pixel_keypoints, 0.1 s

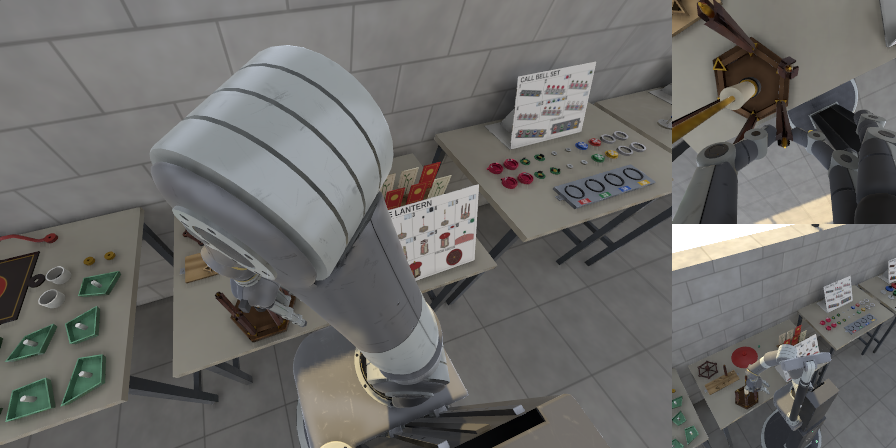R -178 214 730, 5 60 80, 98 12 -16, 16, tips 0 -21 175, 30 100 175, 0 18 177, -30 98 176. Base. Camera 1680, 0 -58 -81

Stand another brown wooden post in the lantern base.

R421591508430618506437619509t500515494i500500500m500478490 B500500500
